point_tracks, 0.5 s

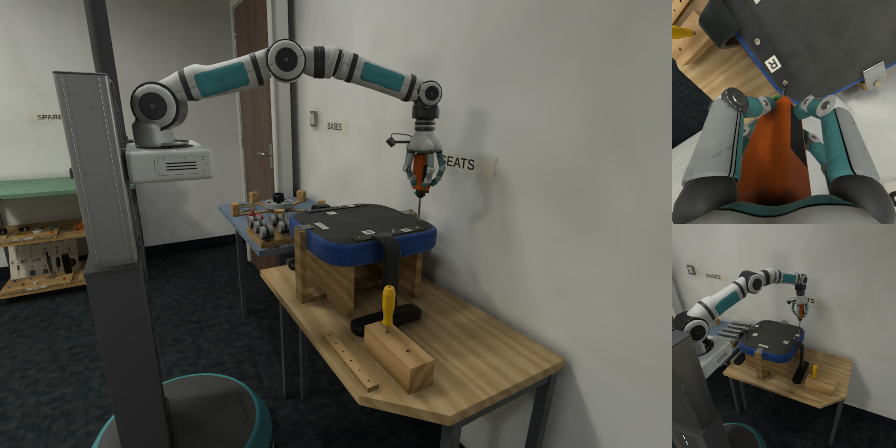R 262 -130 1121, 0 97 25, 86 -13 49, 39, tips 0 -29 145, 23 -2 144, 3 23 143, -26 18 145, -27 -12 146. Base. Camera 608, 1 -96 -30
0: (423.0, 140.1, 1.090)
1: (413.3, 181.1, 1.106)
2: (427.9, 179.7, 1.135)
3: (0.000, -0.029, 0.145)
4: (0.023, -0.002, 0.144)
5: (0.003, 0.023, 0.143)
6: (-0.026, 0.018, 0.145)
7: (-0.027, -0.012, 0.146)
base: (0.000, 0.000, 0.000)

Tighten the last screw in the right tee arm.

0: (422.6, 136.9, 1.087)
1: (413.8, 177.6, 1.107)
2: (425.7, 177.0, 1.125)
3: (0.001, 0.001, 0.127)
4: (-0.012, 0.006, 0.118)
5: (-0.009, -0.012, 0.117)
6: (0.005, -0.011, 0.117)
7: (0.013, 0.003, 0.116)
